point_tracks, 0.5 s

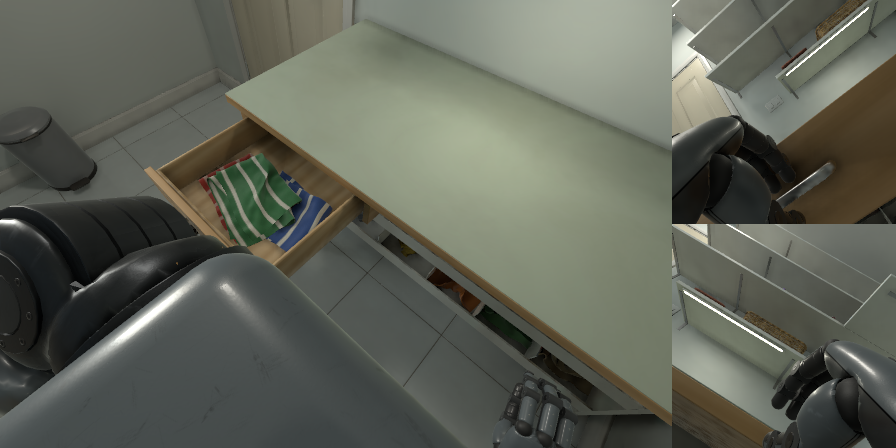R 293 253 468, 51 -57 64, 12 -69 -71, 21, tips 17 28 124, 25 66 125, 6 66 124, -14 65 121. L -320 46 679, 57 -19 80, -38 80 46, 27, tips 17 -25 124, 25 -68 125, 6 -69 124, -15 -69 121. Base. Head 43 57. Camera 1314, 0 -54 -84
0: (515.8, 472.9, 0.391)
1: (518.6, 391.4, 0.483)
2: (533.9, 383.1, 0.454)
3: (0.017, 0.028, 0.124)
4: (0.025, 0.066, 0.125)
5: (0.006, 0.066, 0.124)
6: (-0.014, 0.065, 0.121)
10: (131.8, 259.3, 0.582)
11: (189.4, 251.7, 0.689)
12: (192.9, 235.6, 0.668)
13: (0.017, -0.025, 0.124)
14: (0.025, -0.068, 0.125)
15: (0.006, -0.069, 0.124)
16: (-0.015, -0.069, 0.121)
base: (0.000, 0.000, 0.000)
head: (0.749, 1.000)

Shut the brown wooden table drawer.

0: (515.8, 473.1, 0.391)
1: (518.7, 391.6, 0.483)
2: (533.9, 383.2, 0.454)
10: (132.3, 259.2, 0.583)
11: (190.2, 249.7, 0.687)
12: (192.8, 237.4, 0.671)
13: (0.017, -0.031, 0.124)
14: (0.025, -0.063, 0.125)
15: (0.006, -0.063, 0.124)
16: (-0.013, -0.062, 0.121)
head: (0.748, 1.000)
